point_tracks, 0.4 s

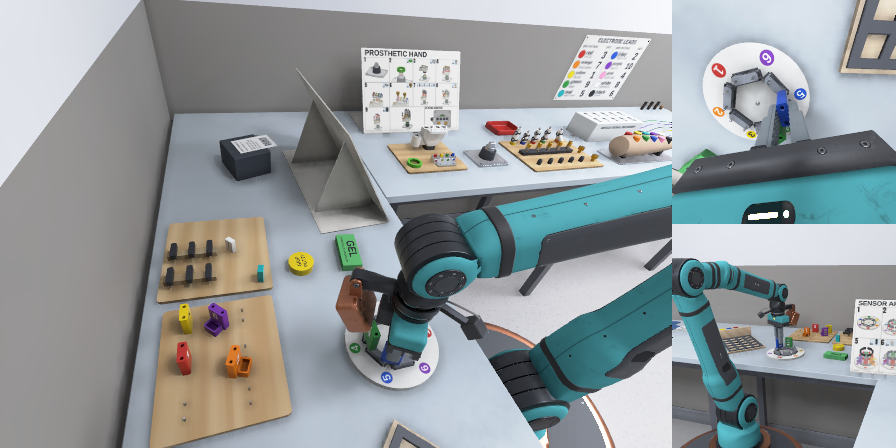R 98 208 564, -10 75 65, -24 62 -75, 14. Camera 1353, 10 -75 -65
0: (411.9, 304.6, 0.486)
1: (394.9, 338.4, 0.577)
2: (392.6, 356.9, 0.551)

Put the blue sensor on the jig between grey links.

0: (411.6, 304.5, 0.487)
1: (395.1, 334.5, 0.584)
2: (391.8, 360.9, 0.547)
